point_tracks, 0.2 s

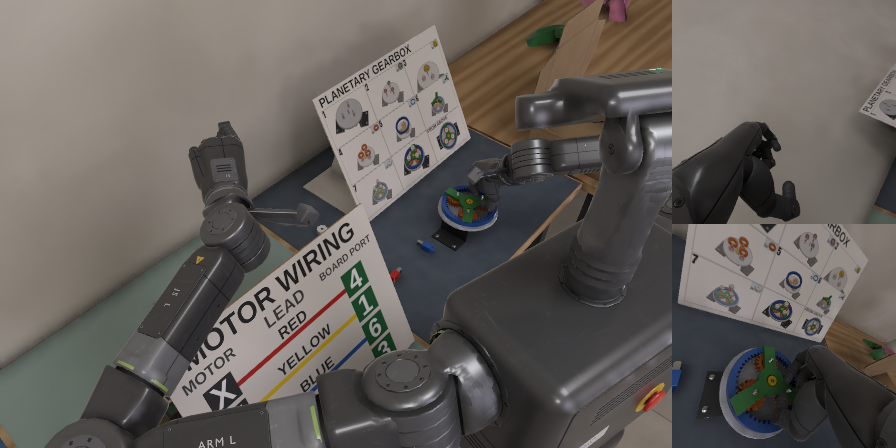R 309 -48 1292, -1 70 72, -29 -69 67, 7, tips 17 31 106, 18 62 109, 6 45 63, -10 43 56, -22 42 51. L -175 -92 946, -26 -3 96, 10 99 6, 29, tips 16 -16 107, 16 -77 107, 6 -43 74, -10 -40 66, -22 -39 59. Base. Camera 958, 0 -70 -72
0: (488.8, 157.9, 1.206)
1: (481.1, 205.1, 1.283)
2: (475.4, 196.9, 1.301)
3: (0.017, 0.031, 0.106)
4: (0.018, 0.062, 0.109)
5: (0.006, 0.045, 0.063)
6: (-0.010, 0.043, 0.056)
7: (-0.022, 0.042, 0.051)
10: (231.6, 158.9, 0.830)
11: (225.9, 180.2, 0.947)
12: (222.4, 149.1, 0.944)
13: (0.016, -0.016, 0.107)
14: (0.016, -0.077, 0.107)
15: (0.006, -0.043, 0.074)
16: (-0.010, -0.040, 0.066)
17: (-0.022, -0.039, 0.059)
base: (0.000, 0.000, 0.000)

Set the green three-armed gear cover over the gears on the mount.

0: (488.6, 158.3, 1.206)
1: (481.2, 205.9, 1.283)
2: (475.1, 197.0, 1.302)
3: (0.017, 0.029, 0.106)
4: (0.018, 0.063, 0.109)
7: (-0.021, 0.041, 0.051)
10: (231.4, 158.9, 0.830)
11: (225.9, 180.4, 0.947)
12: (222.3, 149.0, 0.944)
13: (0.015, -0.016, 0.107)
16: (-0.010, -0.040, 0.065)
17: (-0.021, -0.039, 0.059)
